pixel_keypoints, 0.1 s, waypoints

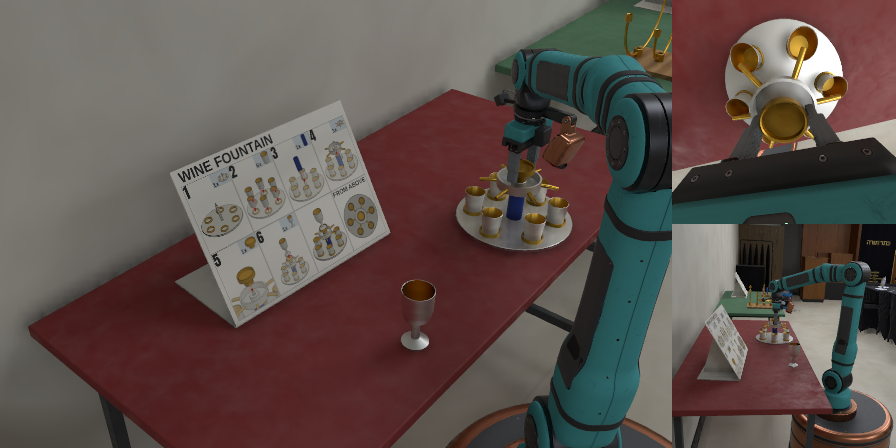R 391 -111 1547, 0 83 56, 71 -39 58, 58. Camera 899, -1 -83 -56

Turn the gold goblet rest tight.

R690342501673428503692410500
